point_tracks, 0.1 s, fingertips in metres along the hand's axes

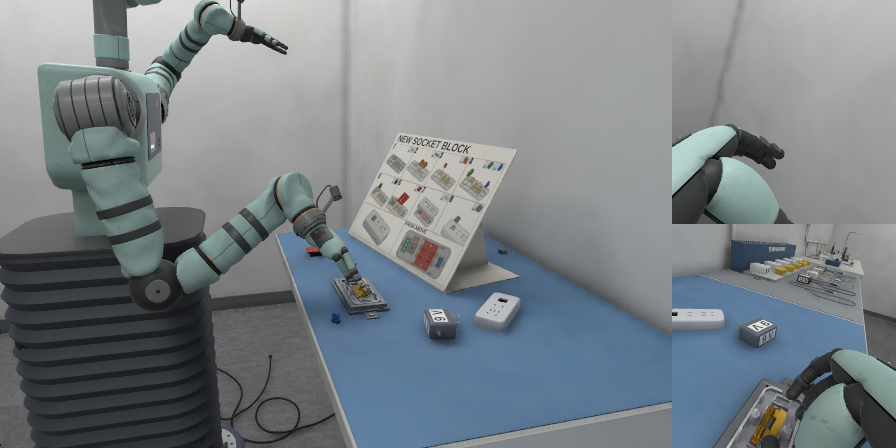R 37 97 856, 54 77 35, 23 27 -94, 23, tips 13 15 91, 13 64 92, 6 36 62. L -160 -513 1332, 90 44 -2, -12 21 -97, 81, tips 13 10 103, 18 -89 104, 3 -89 105. Base. Camera 373, -1 -96 -28
0: (319.4, 225.6, 0.814)
1: (352.0, 271.0, 0.876)
2: (358.2, 279.6, 0.836)
3 thumb: (0.013, 0.015, 0.091)
4 index: (0.013, 0.064, 0.092)
5 middle: (0.006, 0.036, 0.062)
10: (242.2, 27.2, 1.334)
11: (275.1, 42.3, 1.284)
12: (283.4, 48.0, 1.381)
13 thumb: (0.013, 0.010, 0.103)
14 index: (0.018, -0.089, 0.104)
15 middle: (0.003, -0.089, 0.105)
base: (0.000, 0.000, 0.000)

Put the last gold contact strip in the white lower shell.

0: (316.4, 224.8, 0.816)
1: (348.7, 269.5, 0.881)
2: (355.7, 279.5, 0.834)
3 thumb: (0.012, 0.010, 0.090)
4 index: (0.012, 0.068, 0.091)
5 middle: (0.005, 0.037, 0.063)
10: (242.2, 27.2, 1.335)
11: (275.1, 42.3, 1.284)
12: (283.4, 48.1, 1.381)
base: (0.000, 0.000, -0.001)
